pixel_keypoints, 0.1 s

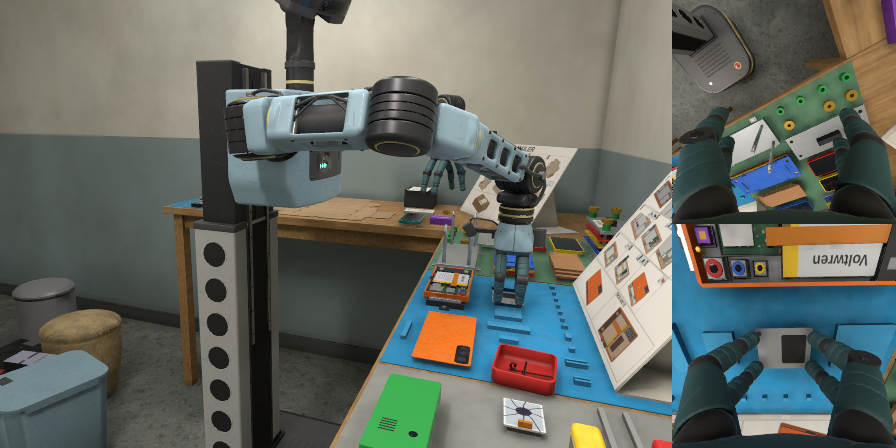R 324 126 855, -1 98 21, 34 -20 92, 49, tips 19 -33 131, 19 32 131, -19 32 131, -19 -32 131. L 304 -103 1285, -2 98 21, 76 -12 64, 112, tips 19 66 131, 19 -66 131, -19 -66 131, -19 66 131. Base. Camera 321, 1 -98 -21

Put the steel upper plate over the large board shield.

R676506500670607505670591495t500505500i500495500m500495500r500505500 L609380500619442500591447500i500500500m500500500r500500500 B500500500
